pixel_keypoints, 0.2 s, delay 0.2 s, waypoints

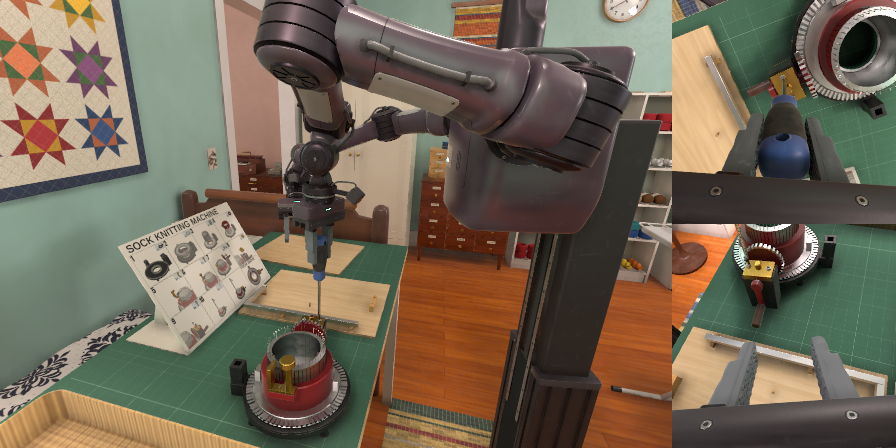R -109 38 953, 4 85 -52, -100 1 -6, 44. L -36 66 730, -2 95 32, -65 23 -73, 33. Base. Camera 560, 0 -95 -32

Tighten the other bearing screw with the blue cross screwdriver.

R461466500472518500449519500 L482461497479545515486540482 B500501500
